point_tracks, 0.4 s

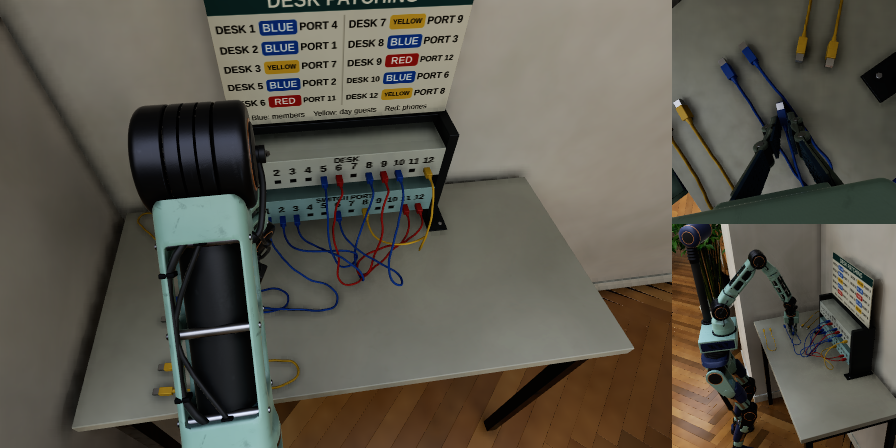R -235 165 895, -31 55 77, 23 -75 63, 13. Base. Camera 820, 2 -64 -77
0: (236.8, 271.9, 0.803)
1: (227.4, 302.7, 0.885)
2: (233.1, 290.1, 0.906)
base: (0.000, 0.000, 0.000)

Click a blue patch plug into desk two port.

0: (236.2, 254.9, 0.763)
1: (228.1, 283.6, 0.854)
2: (233.1, 276.3, 0.866)
